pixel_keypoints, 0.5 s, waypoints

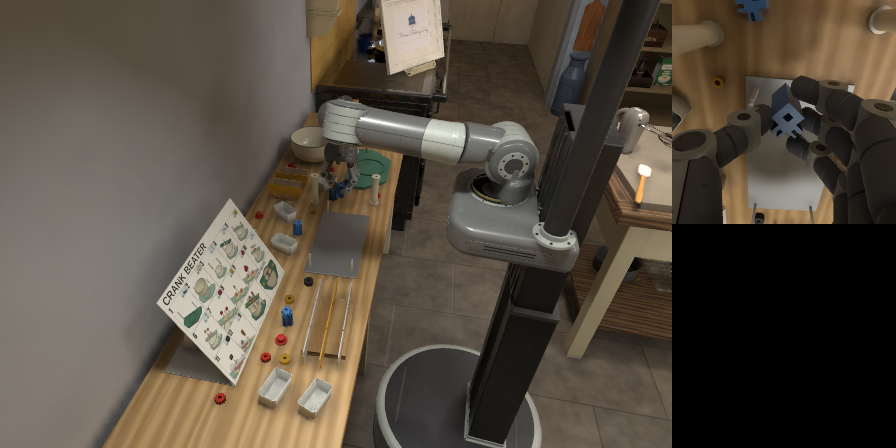R 15 -139 1671, -1 79 61, 99 9 -11, 19, tips 0 -20 175, 30 14 177, 0 22 179, -30 14 176. Base. Camera 1036, 1 -79 -61

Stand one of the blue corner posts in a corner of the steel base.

R497405484494451481500448489t500505498i500500500m500490497r500500500
